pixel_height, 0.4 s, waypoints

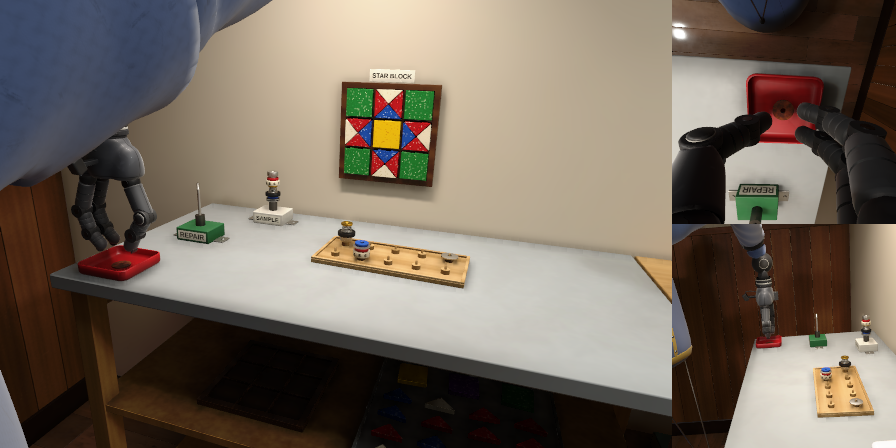R -370 276 735, -3 100 1, -95 -3 31, 27, tips 0 -26 176, 15 24 178, -15 25 178. Camera 331, 1 31 95, 100 -3 0

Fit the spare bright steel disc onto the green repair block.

R117236058500500500505t500496502i500504502m500503502
